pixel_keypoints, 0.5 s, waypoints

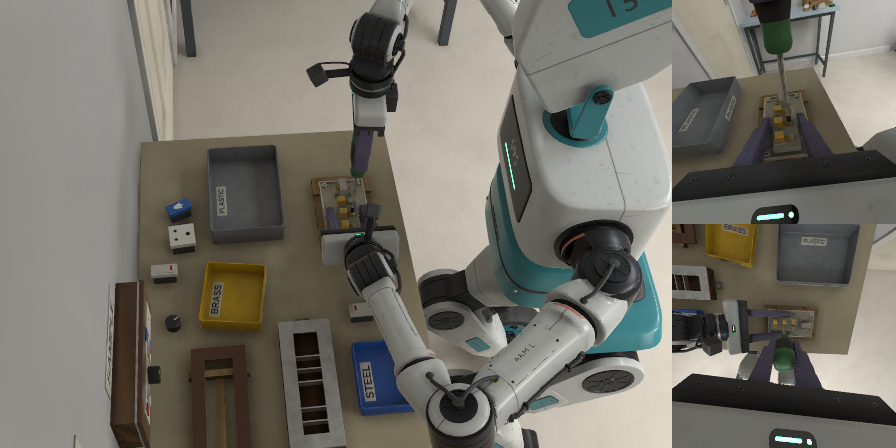R 41 -116 1394, -6 60 80, -2 -80 60, 29. L 20 -18 1527, -14 -38 91, 99 -7 12, 50. Base. Camera 1243, 5 -59 -80

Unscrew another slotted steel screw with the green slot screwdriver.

R528324503528401512517395494 L520527503528488504491492504 B500500500
